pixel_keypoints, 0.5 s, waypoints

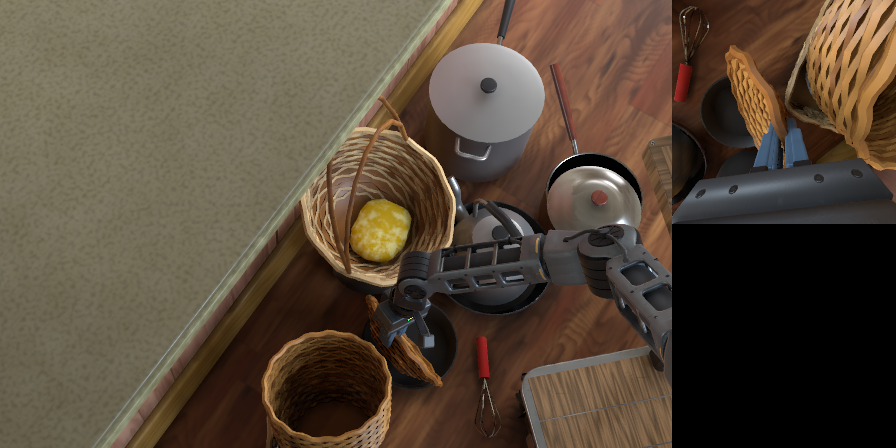R 105 219 2145, -19 57 80, -81 37 -45, 11. Camera 2257, 2 -41 -91

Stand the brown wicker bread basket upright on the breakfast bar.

R620646409607692412598699414
